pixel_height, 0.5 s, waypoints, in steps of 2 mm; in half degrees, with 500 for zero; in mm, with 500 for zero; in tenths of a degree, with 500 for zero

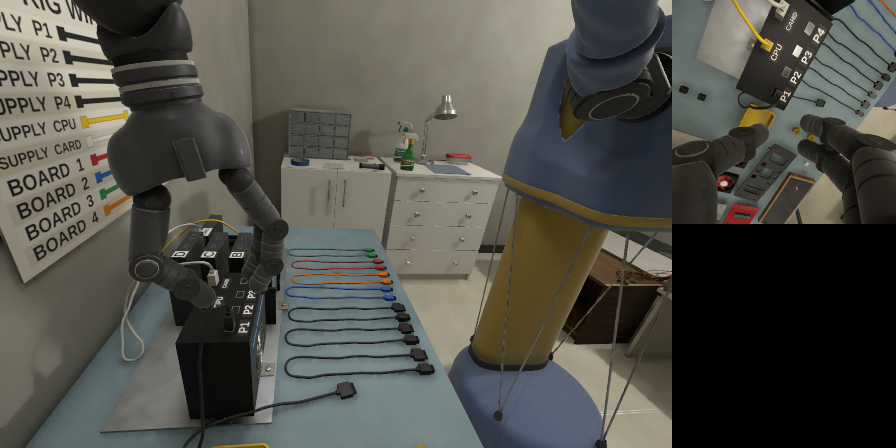R -102 194 270, 20 98 3, 84 -19 51, 33, tips 0 -28 177, 15 27 178, -15 27 178. Base. Camera 1231, 3 41 91, 100 -7 0

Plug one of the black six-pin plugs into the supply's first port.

R219284515493544497501t500500500i500500500m500501500 B500500500
